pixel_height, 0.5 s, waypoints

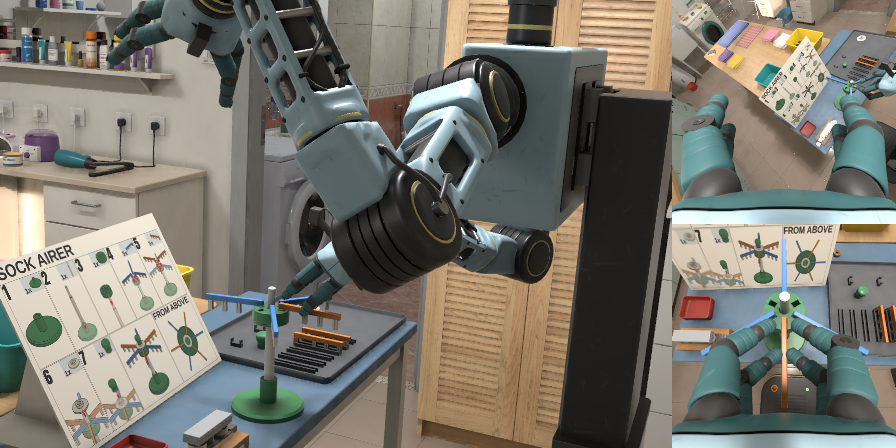R -34 418 1285, -63 73 26, 38 0 92, 14, tips 19 -15 131, 19 15 131, -19 9 130, -19 -9 130. L -180 51 995, -42 56 71, 90 33 27, 112, tips 19 66 131, 19 -66 131, -19 -66 131, -19 66 131. Base. Camera 614, 1 22 97, 100 -5 0

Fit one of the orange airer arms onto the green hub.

R300298196500500500506t500497500i500504500m500504500r500495500 L175064563 B500500500
